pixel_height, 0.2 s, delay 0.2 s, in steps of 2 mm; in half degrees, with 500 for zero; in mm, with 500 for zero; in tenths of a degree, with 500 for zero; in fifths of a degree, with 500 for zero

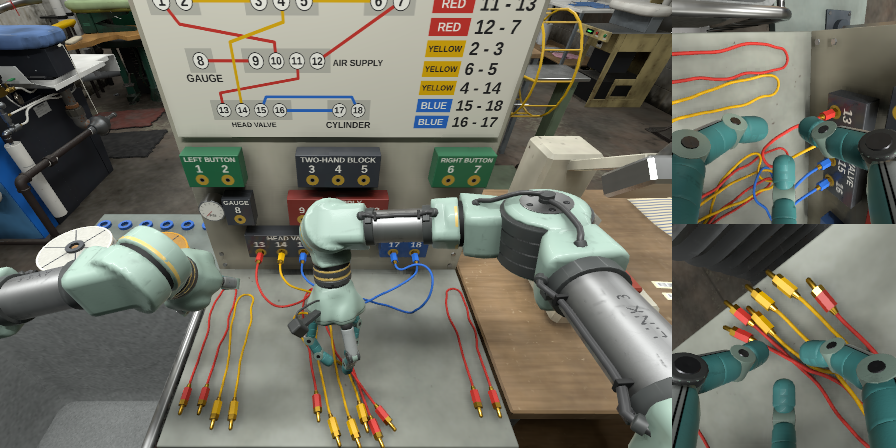R 10 545 281, 9 91 -40, -40 40 83, 27, tips 0 -21 147, 19 11 147, -19 11 147. L -223 463 376, -6 81 58, -47 -53 71, 27, tips 0 21 147, 19 -11 146, -19 -11 147. Base. Head 0 40. Camera 1532, 0 65 76, 100 0 0

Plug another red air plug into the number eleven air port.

R312372467494530489499t500500500i500500500m500500500 L151312549449425480501i500500500m500500500 B500500500
